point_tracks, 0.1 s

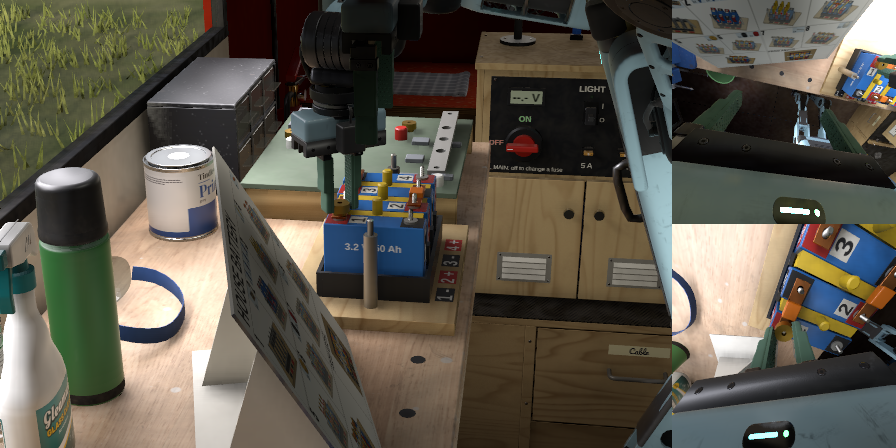R 5 -30 1423, 1 92 39, 90 -18 39, 23. L 39 -111 1102, 2 92 39, 17 -38 91, 110. Base. Camera 669, -2 -92 -39
0: (337.4, 109.6, 1.376)
1: (323.4, 202.4, 1.414)
2: (353.8, 196.6, 1.431)
10: (373.6, -9.0, 1.056)
11: (382.7, 93.8, 1.161)
12: (364.7, 132.1, 1.043)
base: (0.000, 0.000, 0.000)

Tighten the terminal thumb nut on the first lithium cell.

0: (337.5, 109.4, 1.376)
1: (319.9, 202.8, 1.412)
2: (357.4, 195.8, 1.433)
10: (373.7, -9.0, 1.056)
11: (382.8, 93.8, 1.161)
12: (364.8, 132.1, 1.043)
